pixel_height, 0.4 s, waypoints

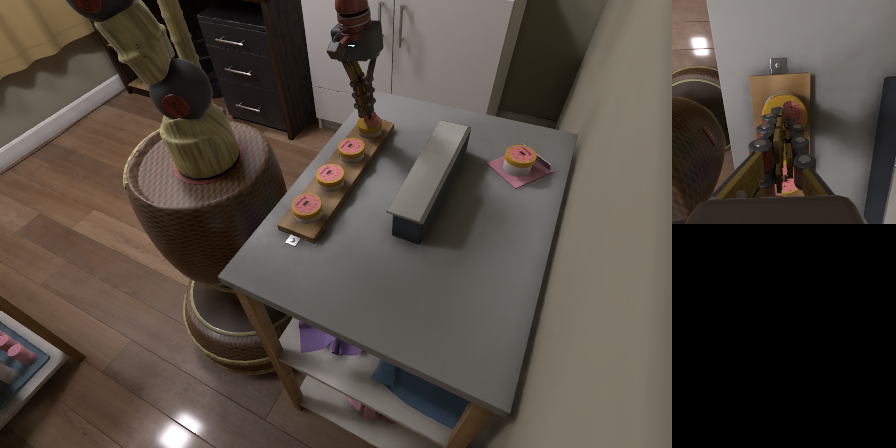R 31 517 783, 11 99 -5, 88 -12 -47, 0. Base. Camera 601, -6 76 65, 100 7 0

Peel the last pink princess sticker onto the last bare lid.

R365108075506500511500 B500500500
